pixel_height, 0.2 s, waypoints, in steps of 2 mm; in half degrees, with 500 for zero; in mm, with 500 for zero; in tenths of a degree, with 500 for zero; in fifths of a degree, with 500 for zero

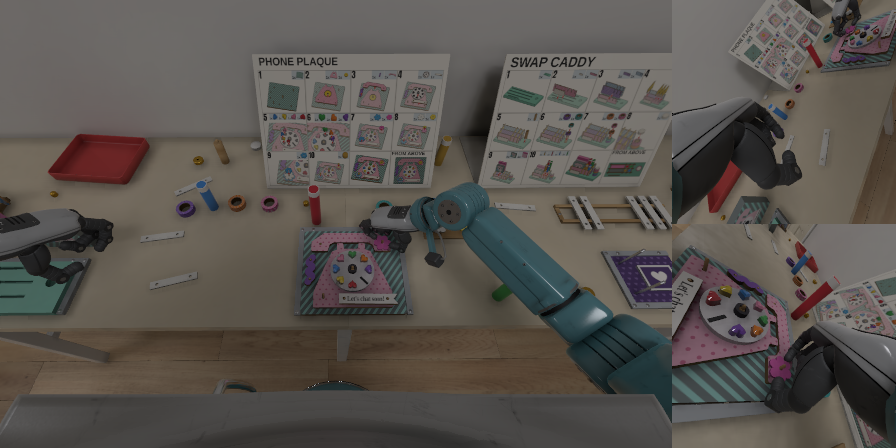R 105 593 332, -1 100 1, -86 -1 50, 18, tips 17 24 107, 17 68 108, 6 45 63. L -387 434 212, 0 100 0, -50 1 -87, 13, tips 17 -27 106, 18 -67 108, 6 -44 74. Base. Head 0 57. Camera 1388, 0 84 54, 100 0 0

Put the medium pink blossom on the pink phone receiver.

R382241397500499500501t500499500i500501500m500500500 L091258477500501500500t500500500i500500500m500500500 B500500500 E500498
